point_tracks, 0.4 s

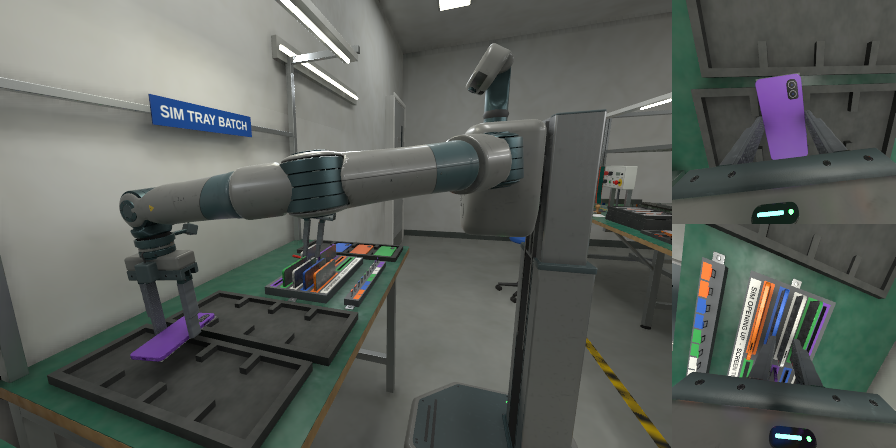R -81 96 995, -11 98 16, -97 -14 18, 30. L -332 219 624, 11 97 21, 96 -5 -26, 75. Base. Camera 1193, -2 -98 -19
0: (314.1, 216.2, 0.976)
1: (317.8, 252.9, 0.990)
2: (303.3, 250.6, 0.999)
10: (162.9, 274.2, 0.600)
11: (195.2, 329.0, 0.612)
12: (157.8, 327.3, 0.637)
base: (0.000, 0.000, 0.000)

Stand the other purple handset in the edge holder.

0: (305.7, 208.7, 0.968)
1: (297.0, 245.6, 0.969)
2: (282.8, 239.4, 0.954)
10: (197.3, 245.6, 0.704)
11: (239.4, 278.1, 0.746)
12: (208.4, 293.1, 0.743)
